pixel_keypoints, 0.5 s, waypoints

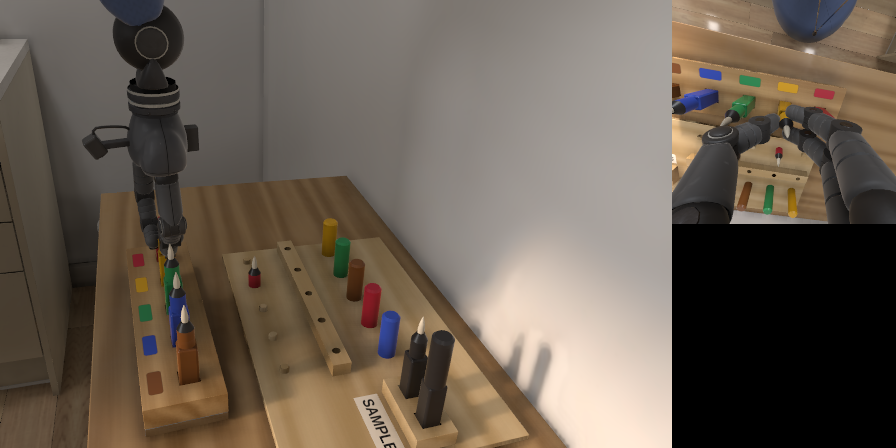R -230 18 785, -7 88 48, -44 -46 77, 3, tips 0 -16 177, 15 11 177, -15 8 176. Camera 517, 6 -88 -47

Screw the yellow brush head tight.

R323395501325522502334514498t500515494i500485493m500498500
